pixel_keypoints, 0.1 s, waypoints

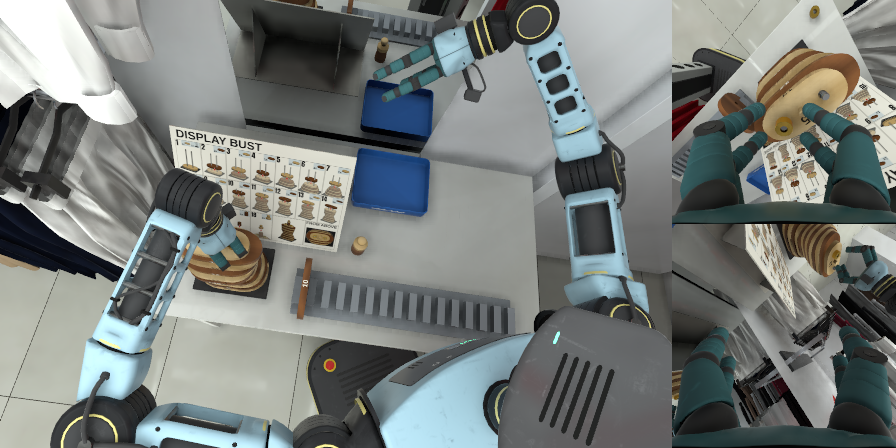R 104 -257 668, -83 23 51, -37 47 -80, 112, tips 19 -66 131, 19 66 131, -19 66 131, -19 -66 131. L -220 39 722, -10 34 94, -65 -73 20, 38, tips 18 27 131, 19 -27 131, -19 -27 131, -19 27 131. Base. Camera 1006, 9 -33 -94

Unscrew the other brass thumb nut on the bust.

R625234498566274500548292500t500500500i500500500m500500500r500500500 L371500506377516504394545506t500500500i500500500m500500500r500501501 B500500500
